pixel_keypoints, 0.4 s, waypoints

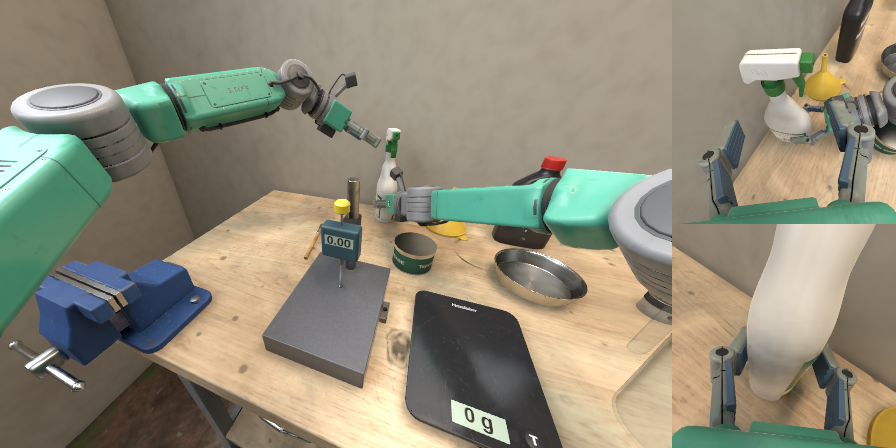R 157 -65 711, -16 -10 98, 99 -8 15, 58. L 81 -220 594, 80 32 50, 32 48 -81, 84. Base. Camera 1262, 0 -86 -51

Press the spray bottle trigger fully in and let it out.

R567468499540467501559466498 L505343532 B500500500
